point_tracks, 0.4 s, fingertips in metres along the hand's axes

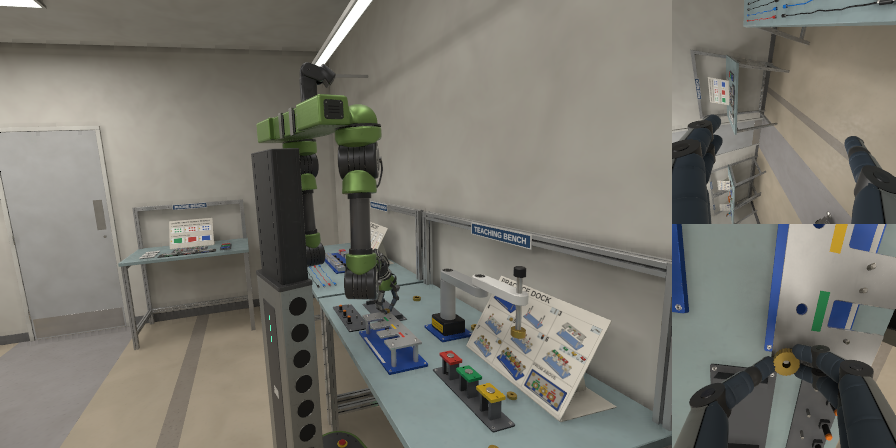R 216 361 1464, 2 99 14, -87 9 -48, 17, tips 0 -17 143, 12 17 145, -12 17 146. L -315 113 1874, -35 48 81, 31 87 -38, 126, tips 0 75 145, 12 -74 147, -12 -74 147. Base. Camera 1522, -6 -99 -16
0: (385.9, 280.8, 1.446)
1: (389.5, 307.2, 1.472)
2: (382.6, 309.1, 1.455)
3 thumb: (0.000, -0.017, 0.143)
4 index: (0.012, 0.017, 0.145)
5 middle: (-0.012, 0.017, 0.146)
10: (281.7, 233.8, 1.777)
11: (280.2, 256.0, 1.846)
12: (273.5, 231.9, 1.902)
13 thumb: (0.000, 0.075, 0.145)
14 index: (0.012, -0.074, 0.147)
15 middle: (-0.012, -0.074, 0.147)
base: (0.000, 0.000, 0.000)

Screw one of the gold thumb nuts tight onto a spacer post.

0: (386.3, 280.9, 1.442)
1: (388.9, 308.2, 1.461)
2: (383.9, 308.1, 1.463)
3 thumb: (0.000, 0.011, 0.128)
4 index: (0.012, -0.007, 0.135)
5 middle: (-0.012, -0.007, 0.135)
10: (281.7, 233.7, 1.776)
11: (280.2, 256.0, 1.845)
12: (273.5, 231.9, 1.901)
